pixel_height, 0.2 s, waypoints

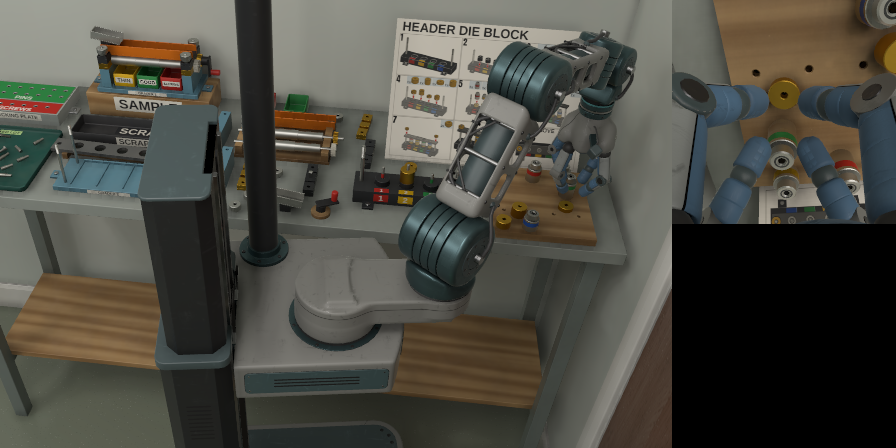R 495 876 1164, 0 100 0, -56 0 83, 37, tips 0 -28 158, 27 0 158, 0 28 158, -27 0 157. Base. Camera 963, 2 65 76, 100 -3 0

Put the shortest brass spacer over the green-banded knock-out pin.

R569189065500500500499t500500499i500500500m500500500r500500500 B500500500
